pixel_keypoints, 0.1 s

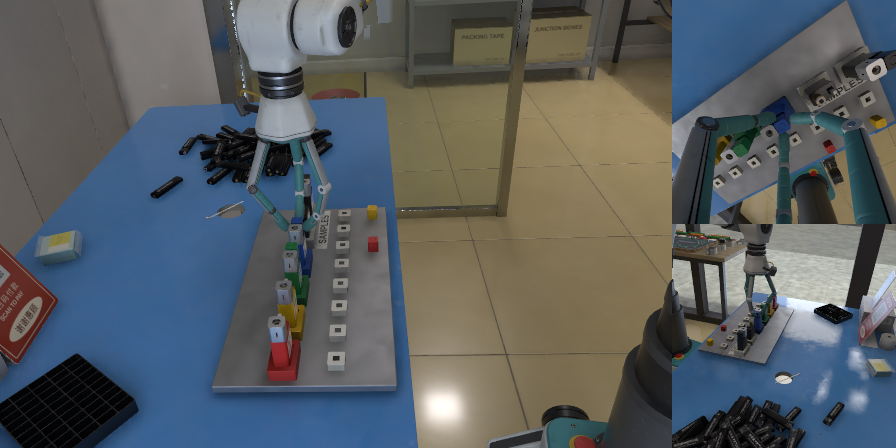R -59 -6 839, 6 84 54, 91 -27 32, 21, tips 0 -19 199, 13 8 199, -15 9 199. Base. Camera 538, -6 -84 -54

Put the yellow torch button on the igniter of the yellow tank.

R452386500446500499475487501t500499500i504502500m498501500 B500500500
